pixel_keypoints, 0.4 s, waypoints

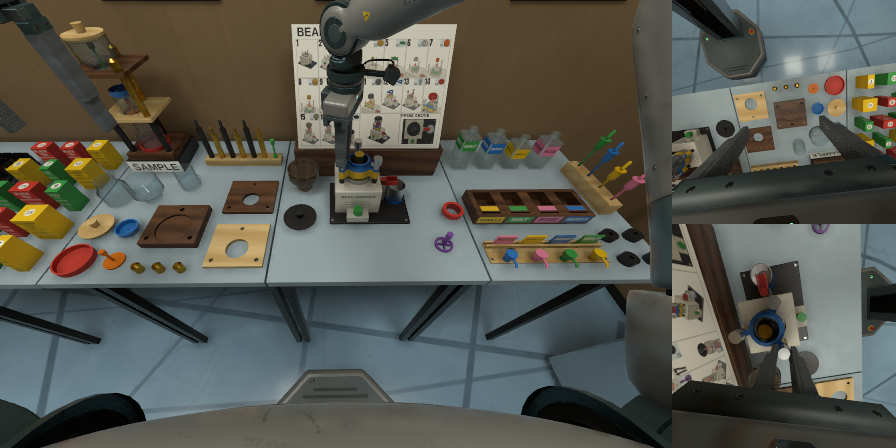R 16 -159 599, -1 61 79, -31 75 -58, 21. L -411 -152 361, 0 62 79, -100 1 -1, 128. Base. Camera 544, 0 -61 -79

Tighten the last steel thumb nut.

R507330500509392505502411495 L133190499172345500273344500 B500500500
